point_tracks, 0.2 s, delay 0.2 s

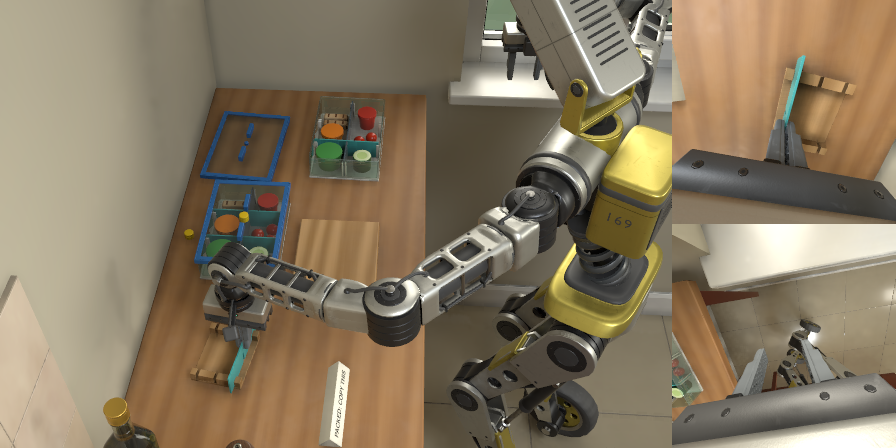R 421 -339 1892, 2 69 72, 100 0 -3, 48. L -170 214 1544, 2 70 72, -97 -16 18, 2. Base. Camera 1305, -2 -69 -72
0: (530.1, 26.5, 1.805)
1: (507.1, 72.5, 1.893)
2: (537.4, 72.3, 1.891)
10: (235.6, 298.0, 1.458)
11: (236.7, 338.3, 1.546)
12: (248.2, 340.5, 1.542)
base: (0.000, 0.000, 0.000)

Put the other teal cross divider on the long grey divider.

0: (528.1, 27.3, 1.803)
1: (505.1, 73.3, 1.891)
2: (535.5, 73.1, 1.889)
10: (235.2, 295.8, 1.453)
11: (236.9, 336.4, 1.541)
12: (247.3, 338.4, 1.537)
